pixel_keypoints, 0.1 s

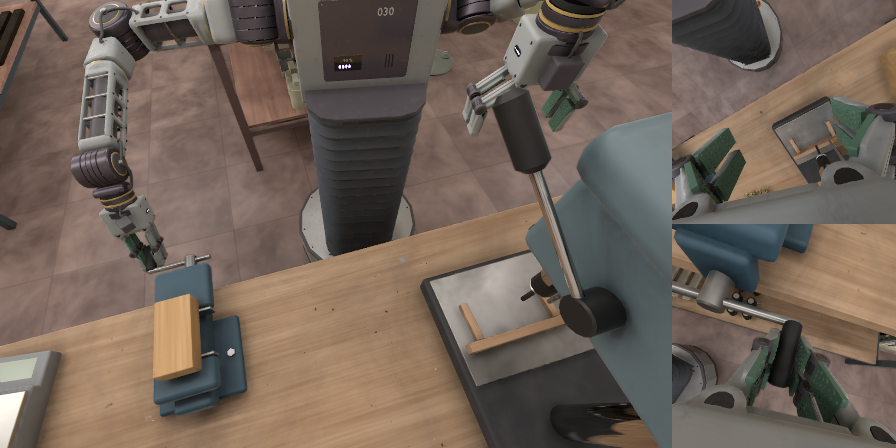R -439 81 769, 17 85 50, -96 26 -10, 22. L 270 -158 497, 4 50 86, 100 -6 -1, 112. Camera 1655, -4 -50 -86

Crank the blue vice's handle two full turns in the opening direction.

R292485499322546499310552500 L712235500
